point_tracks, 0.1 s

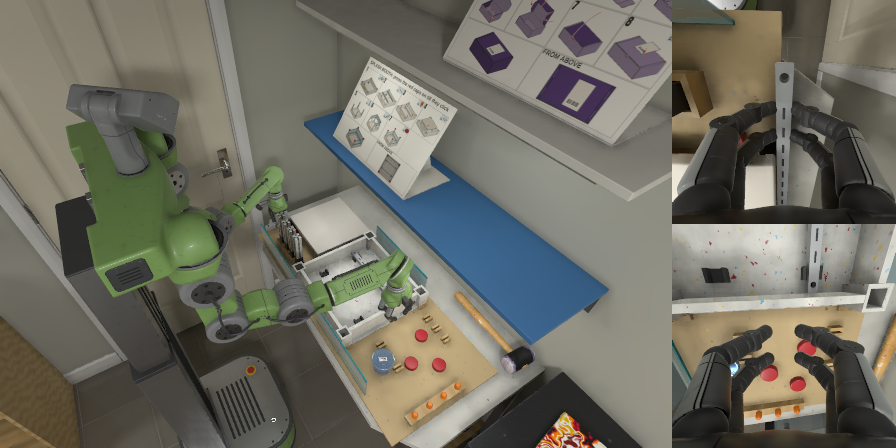R 197 283 1307, 10 66 75, 85 -44 27, 24, tips 18 -20 147, 18 20 147, -18 20 147, -18 -20 147. L -245 -9 1738, 0 72 70, -51 -60 62, 10, tips 18 13 145, 18 -14 145, -18 -13 145, -18 13 145. Base. Camera 1240, 0 -71 -70
0: (395.7, 290.1, 1.217)
1: (389.9, 313.0, 1.301)
2: (400.8, 306.3, 1.313)
3: (0.018, -0.020, 0.147)
4: (0.018, 0.020, 0.147)
5: (-0.018, 0.020, 0.147)
6: (-0.018, -0.020, 0.147)
10: (275.6, 199.9, 1.654)
11: (277.0, 218.7, 1.747)
12: (280.0, 222.9, 1.728)
13: (0.018, 0.013, 0.145)
14: (0.018, -0.014, 0.145)
15: (-0.018, -0.013, 0.145)
16: (-0.018, 0.013, 0.145)
base: (0.000, 0.000, 0.000)

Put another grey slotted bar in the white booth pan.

0: (395.6, 290.0, 1.217)
1: (389.8, 313.0, 1.301)
2: (400.8, 306.2, 1.313)
10: (273.6, 194.3, 1.642)
11: (275.6, 214.2, 1.732)
12: (277.5, 217.0, 1.720)
13: (0.018, -0.012, 0.132)
14: (0.018, 0.022, 0.124)
15: (-0.018, 0.022, 0.124)
16: (-0.018, -0.022, 0.124)
